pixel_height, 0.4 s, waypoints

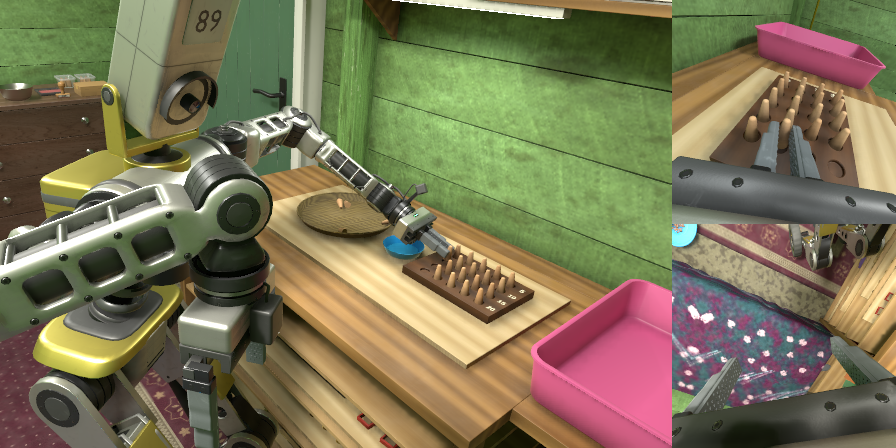R -79 382 399, 0 100 0, 23 0 97, 110. L 296 576 1086, 73 34 -59, -63 0 -78, 14. Base. Camera 636, 3 43 90, 100 -6 0

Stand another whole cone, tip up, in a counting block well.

R234389253 L445253050500501500491
